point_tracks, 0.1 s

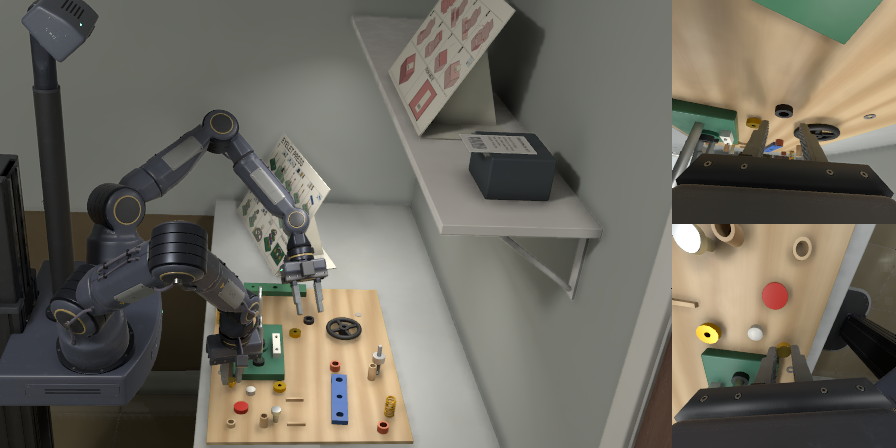R -230 337 1795, -14 79 60, -94 10 -34, 20. L -65 212 2045, 17 96 -20, 94 -9 34, 43. Base. Camera 1190, 8 -88 -47
0: (233.8, 337.9, 1.723)
1: (239.2, 374.8, 1.802)
2: (221.4, 377.7, 1.789)
10: (301.2, 261.2, 2.069)
11: (320.8, 306.2, 2.056)
12: (297.0, 309.5, 2.035)
base: (0.000, 0.000, 0.000)

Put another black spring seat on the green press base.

0: (229.8, 324.8, 1.722)
1: (234.8, 362.7, 1.800)
2: (218.8, 364.8, 1.789)
10: (301.1, 261.1, 2.069)
11: (320.7, 306.2, 2.056)
12: (296.9, 309.4, 2.035)
